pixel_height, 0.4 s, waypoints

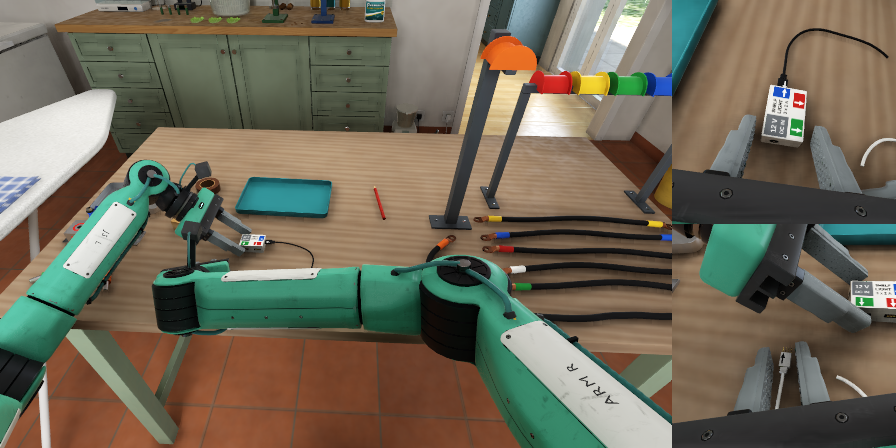R -255 523 481, -20 55 81, 97 0 24, 21. L -198 520 554, 75 66 -4, -5 -1 -100, 50. Camera 539, 0 65 76, 100 0 0

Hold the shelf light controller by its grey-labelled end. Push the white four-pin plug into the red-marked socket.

R204266016500500500493 L241239019501500501492
